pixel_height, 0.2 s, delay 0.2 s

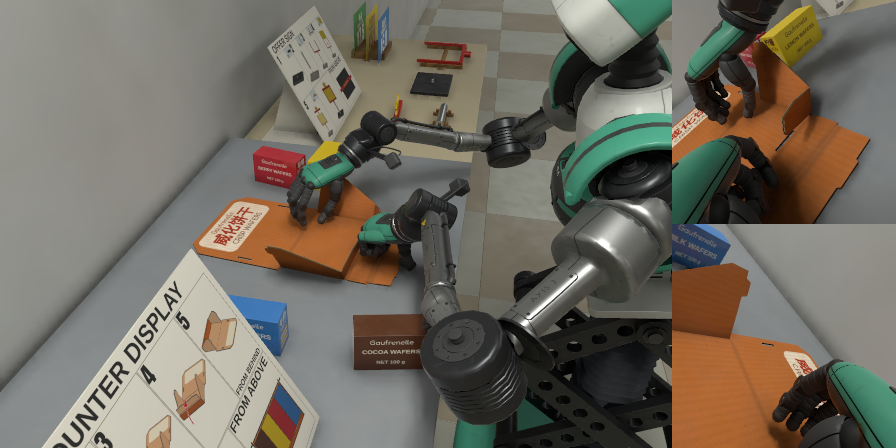R -52 660 1021, -25 96 -12, -86 -27 -42, 27, tips 15 27 124, 21 68 125, 4 69 125, -12 68 121, -28 71 109. L 93 682 917, 5 98 18, 69 9 -71, 31, tips 18 -14 108, 16 -77 108, 6 -44 74, -10 -41 66, -21 -39 60. Base. Camera 683, 0 55 83, 100 1 0

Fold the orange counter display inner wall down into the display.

R312225003500500499521t501479502i500500500m500500500l500500500 L383251012493500492496t495496498i500499499m500500500l499500500 B500500500
